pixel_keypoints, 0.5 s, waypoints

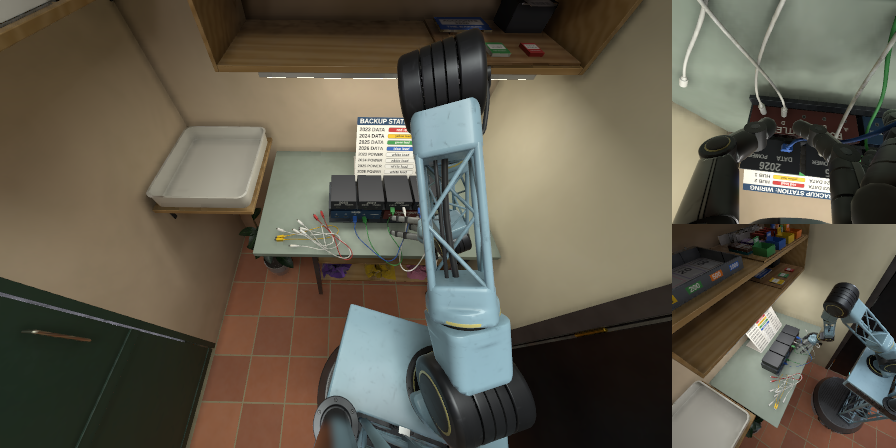R 357 2 968, 6 -18 98, -100 2 7, 21, tips 0 -23 176, 30 124 157, 0 22 178, -30 123 159. Base. Camera 897, 0 -55 -83

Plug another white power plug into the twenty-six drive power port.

R603483420595489433587489432t500499500i500500501m500498500r500502498 B500500500
